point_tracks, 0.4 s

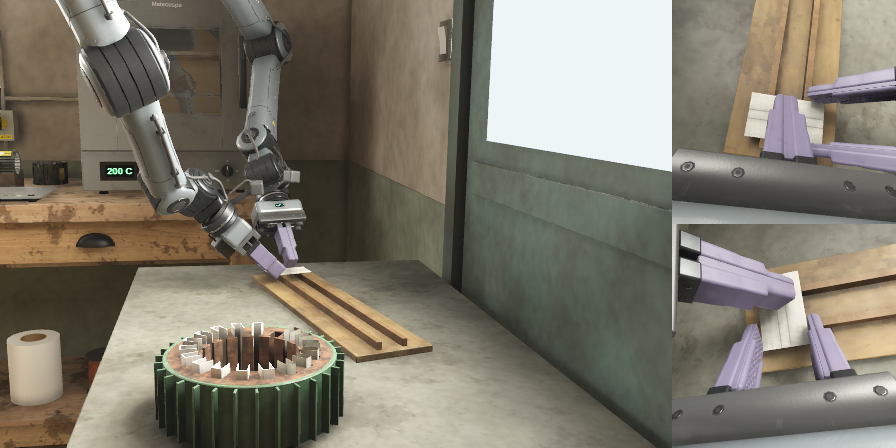R -122 80 1342, 64 65 41, 41 17 -90, 45. L -87 65 1357, 29 81 -51, -91 7 -40, 0. Base. Camera 353, 1 -98 -18
0: (225.8, 223.9, 1.293)
1: (264.7, 261.6, 1.371)
2: (276.1, 269.1, 1.313)
10: (274.4, 206.8, 1.418)
11: (284.7, 257.7, 1.353)
12: (294.5, 256.8, 1.361)
base: (0.000, 0.000, 0.000)

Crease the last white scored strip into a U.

0: (227.6, 223.8, 1.294)
1: (266.9, 261.8, 1.370)
2: (277.3, 268.6, 1.317)
10: (274.6, 209.6, 1.418)
11: (284.9, 260.7, 1.353)
12: (294.7, 259.7, 1.361)
